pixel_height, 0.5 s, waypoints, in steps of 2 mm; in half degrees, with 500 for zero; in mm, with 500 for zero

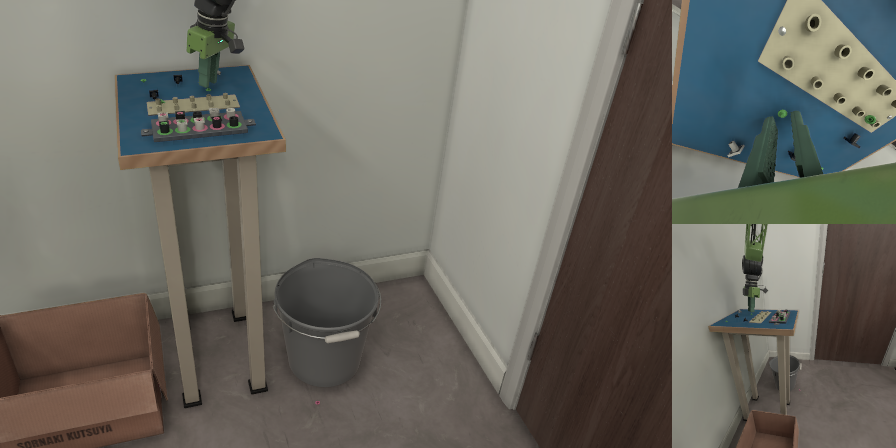R -268 588 1348, -16 99 5, -44 -2 -90, 19. Camera 1401, 2 58 81, 100 -4 0

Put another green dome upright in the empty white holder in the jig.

R204079411519487551501
